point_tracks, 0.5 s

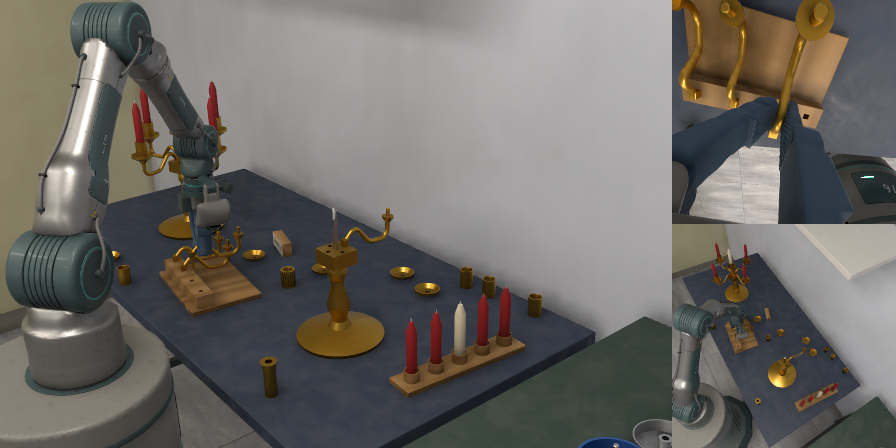R -294 57 1773, 1 93 37, 43 33 -84, 9. Base. Camera 841, -5 -92 -39
0: (199.1, 197.7, 1.729)
1: (201.0, 246.1, 1.785)
2: (204.8, 250.8, 1.761)
base: (0.000, 0.000, 0.000)

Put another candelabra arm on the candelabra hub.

0: (221.0, 188.6, 1.661)
1: (226.1, 238.9, 1.718)
2: (223.4, 242.9, 1.699)
